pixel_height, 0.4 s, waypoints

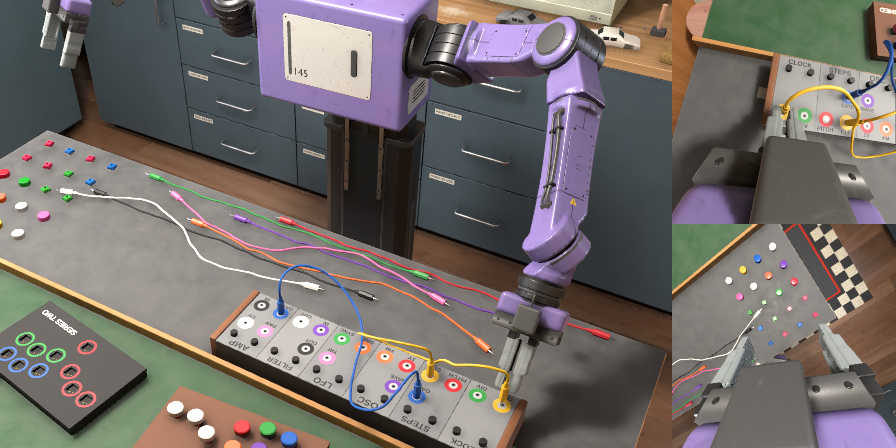R -557 714 1465, -34 90 -26, -60 0 80, 94. L 248 891 762, -32 77 -56, -87 0 50, 10. Base. Camera 972, 0 62 79, 100 0 0

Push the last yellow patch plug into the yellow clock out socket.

R057051258 L507386071500500500490 B500500500
